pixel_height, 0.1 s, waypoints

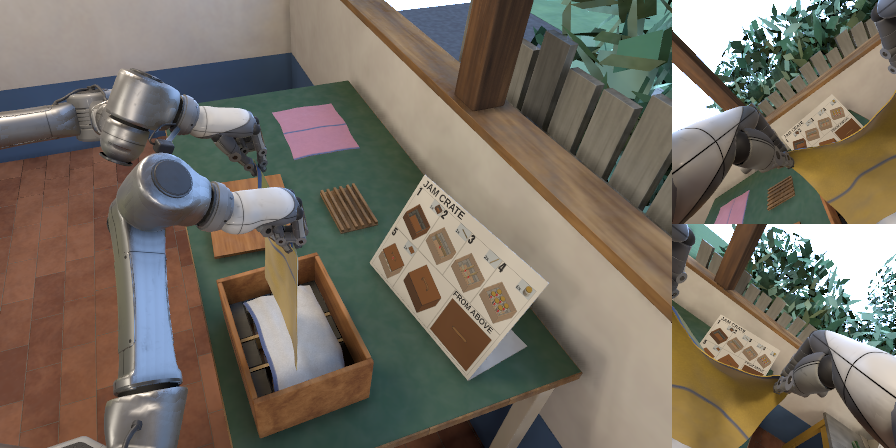R -59 548 542, 28 95 11, 89 -30 35, 0, tips 18 47 135, 17 60 137, 7 48 68, -11 47 60. L -137 548 736, 27 96 12, -89 30 -35, 0, tips 18 -49 135, 17 -61 136, 7 -49 68, -11 -46 60. Base. Camera 1046, 2 68 73, 100 -2 0

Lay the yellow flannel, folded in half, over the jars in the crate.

R289242497500500500501t505540479i508461478m500500500r500500500 L254167497500500500502t505462480i508539478m500500500r500502502 B501491500
